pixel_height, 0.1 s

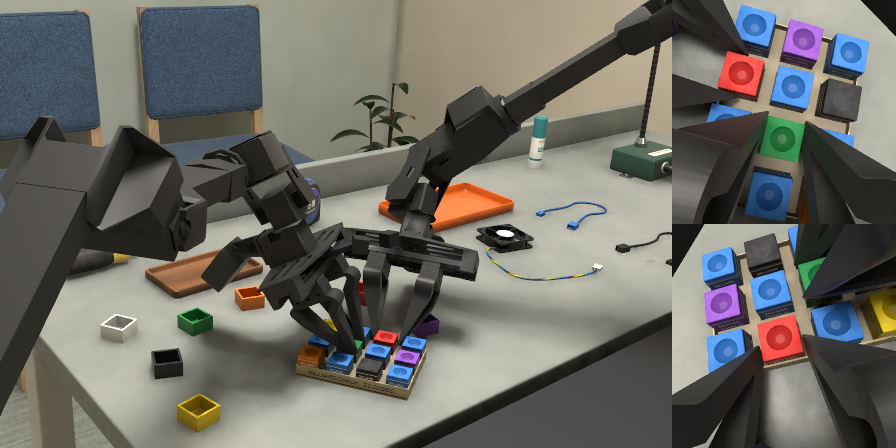R 81 425 758, -21 75 -62, -95 0 32, 25. L 36 417 725, 49 86 -16, -32 1 -95, 21. Camera 446, 2 37 93, 100 -5 0

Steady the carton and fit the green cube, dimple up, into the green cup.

R389331021500500500500 L349336031500500500490
